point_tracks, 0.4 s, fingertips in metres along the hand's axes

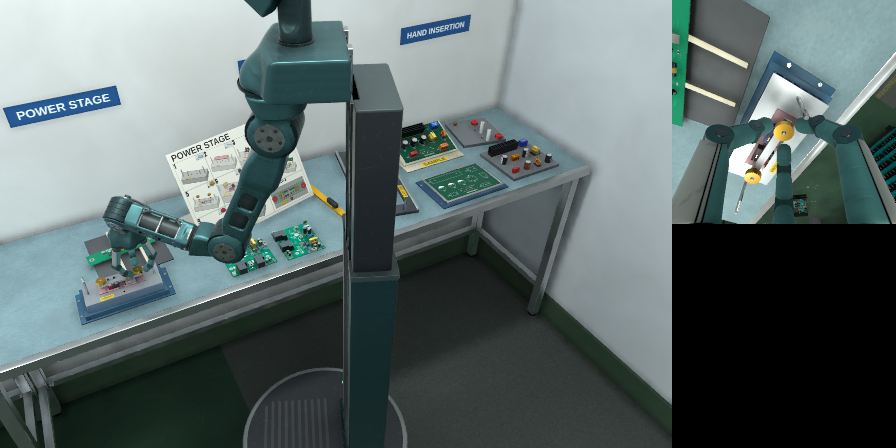R -538 115 1557, 1 78 62, 45 55 -70, 32, tips 0 -24 153, 21 12 152, -21 12 152. Base. Camera 1145, -1 -78 -62
0: (124.8, 231.3, 1.482)
1: (133.4, 259.9, 1.575)
2: (137.5, 271.5, 1.539)
3 thumb: (0.000, -0.024, 0.153)
4 index: (0.021, 0.012, 0.152)
5 middle: (-0.021, 0.012, 0.152)
base: (0.000, 0.000, 0.000)

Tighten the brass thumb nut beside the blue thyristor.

0: (124.6, 231.4, 1.483)
1: (133.0, 260.1, 1.576)
2: (137.4, 271.5, 1.540)
4 index: (0.021, 0.013, 0.152)
5 middle: (-0.022, 0.013, 0.152)
